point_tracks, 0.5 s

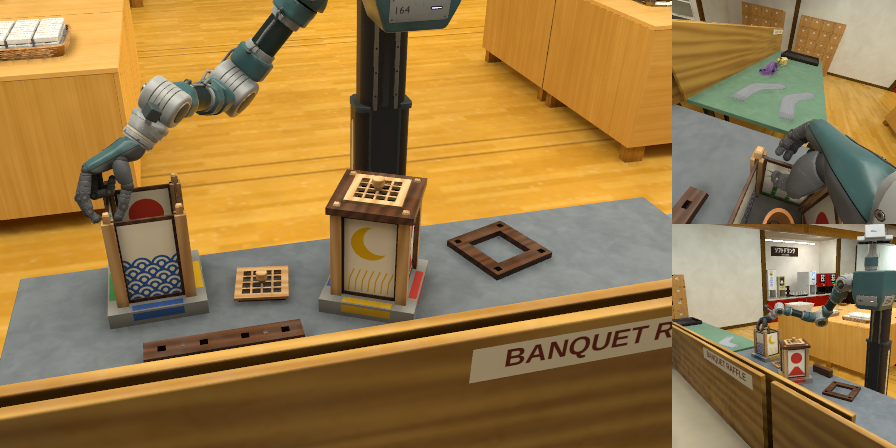R -396 -16 1204, 2 100 8, -98 3 -21, 22, tips 15 28 124, 24 65 126, 7 65 126, -10 40 63, -22 40 57. Base. Camera 800, 0 -86 -51
0: (102.9, 143.9, 1.195)
1: (118.5, 213.3, 1.209)
2: (93.2, 214.0, 1.200)
3: (0.015, 0.028, 0.124)
4: (0.024, 0.065, 0.126)
5: (0.007, 0.065, 0.126)
6: (-0.010, 0.040, 0.063)
7: (-0.022, 0.040, 0.057)
base: (0.000, 0.000, 0.000)

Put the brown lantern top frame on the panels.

0: (102.0, 138.7, 1.193)
1: (117.6, 208.3, 1.207)
2: (92.3, 209.0, 1.198)
6: (-0.010, 0.040, 0.066)
7: (-0.021, 0.039, 0.060)
